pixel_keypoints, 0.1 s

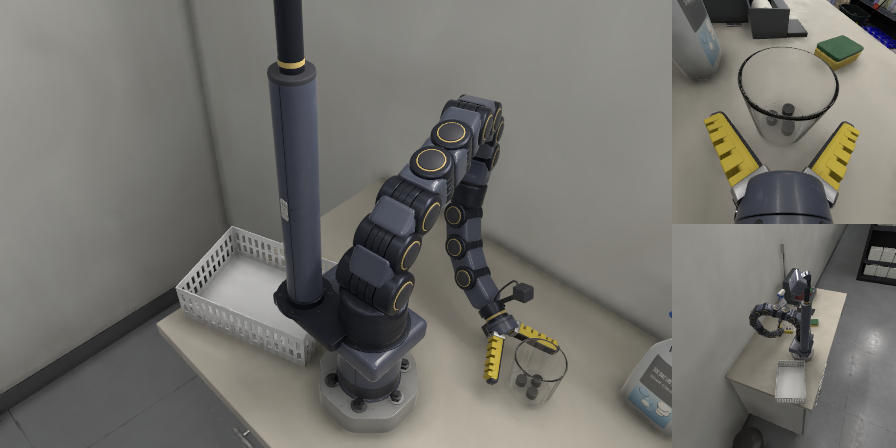R 312 237 923, 42 84 -36, -89 30 -33, 88. Camera 843, 0 -73 -68

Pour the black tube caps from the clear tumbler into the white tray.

R654632498716710494668748497
